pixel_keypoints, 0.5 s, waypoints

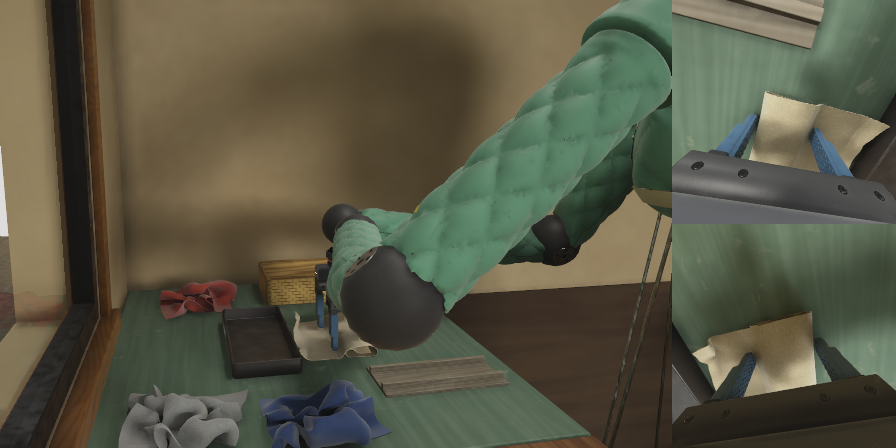R 13 206 1373, -1 98 18, 97 -3 23, 83. L 39 230 1246, 0 98 18, -97 4 -22, 74. Base. Camera 467, 1 -98 -18

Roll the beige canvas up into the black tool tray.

R507560500485644501528639500 L521585501499676502542671501 B500500500
